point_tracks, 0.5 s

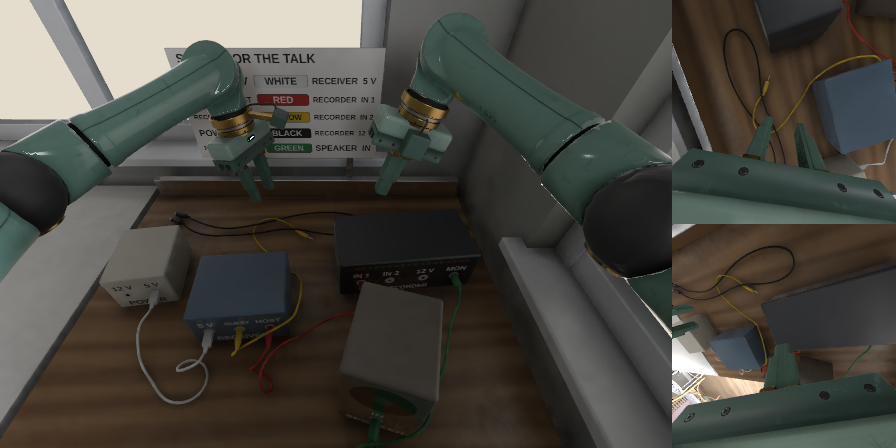R 80 -64 524, -32 73 60, 94 22 24, 0. L -143 -67 596, 19 76 62, -44 64 -64, 32. Base. Head 13 45. Camera 1310, 0 -71 -70
0: (416.0, 118.7, 0.452)
1: (376.6, 183.4, 0.522)
2: (387.3, 186.4, 0.526)
10: (236.2, 129.4, 0.521)
11: (252.5, 196.0, 0.580)
12: (268.2, 180.9, 0.613)
base: (0.000, 0.000, 0.000)
head: (0.219, 0.781)

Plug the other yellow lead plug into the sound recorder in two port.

0: (414.3, 118.6, 0.452)
1: (375.2, 183.4, 0.522)
2: (386.0, 186.4, 0.526)
10: (234.9, 129.6, 0.522)
11: (251.4, 196.2, 0.580)
12: (267.2, 181.1, 0.613)
base: (0.007, -0.025, -0.001)
